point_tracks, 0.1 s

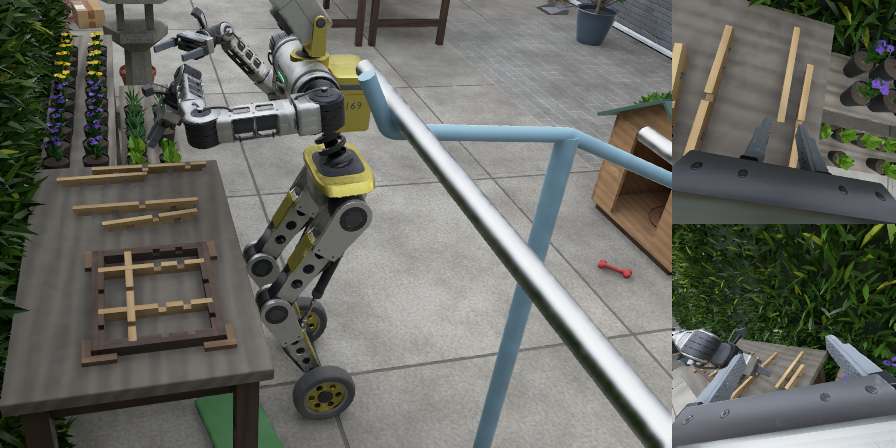R -482 -502 2098, -61 45 -66, -80 -33 51, 110. L -514 -235 2000, -55 76 33, -26 -54 80, 34. Base. Camera 1047, 8 -84 -54
0: (200.2, 40.2, 2.177)
1: (185.7, 56.5, 2.065)
2: (155.6, 47.2, 2.131)
10: (171.4, 103.8, 1.960)
11: (150.3, 134.8, 2.021)
12: (151.4, 143.3, 1.978)
base: (0.000, 0.000, 0.000)

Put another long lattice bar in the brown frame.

0: (200.3, 40.2, 2.177)
1: (185.7, 56.5, 2.066)
2: (155.6, 47.2, 2.131)
10: (171.5, 96.8, 1.989)
11: (150.8, 127.6, 2.050)
12: (151.9, 135.9, 2.007)
